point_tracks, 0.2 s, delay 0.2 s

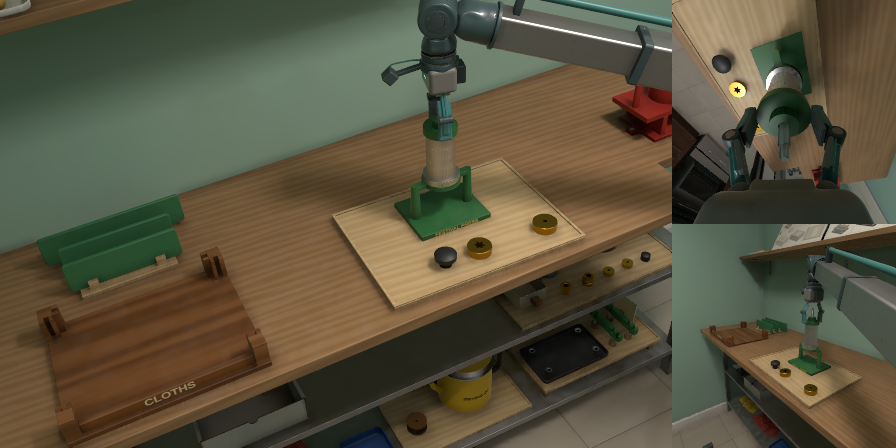R 201 -192 1472, 10 77 63, -14 -62 77, 67. Camera 1035, -10 -77 -63
0: (437.9, 67.9, 1.397)
1: (444.7, 135.5, 1.439)
2: (433.7, 112.2, 1.506)

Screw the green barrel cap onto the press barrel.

0: (438.1, 68.3, 1.397)
1: (445.5, 137.6, 1.434)
2: (433.2, 111.0, 1.511)
